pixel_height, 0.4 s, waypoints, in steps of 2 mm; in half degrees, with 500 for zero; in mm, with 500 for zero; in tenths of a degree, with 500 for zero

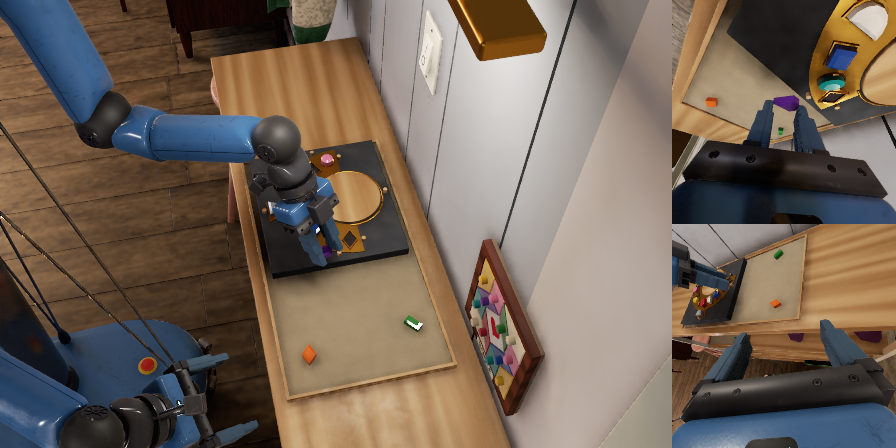R -149 992 446, 64 58 51, 44 28 -85, 94. L -17 1027 720, 33 90 -29, 66 0 76, 30. Base. Camera 1981, 0 80 60, 100 0 0

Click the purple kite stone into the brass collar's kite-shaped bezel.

R230393494500500500500 L306205482500563500470 B500500500
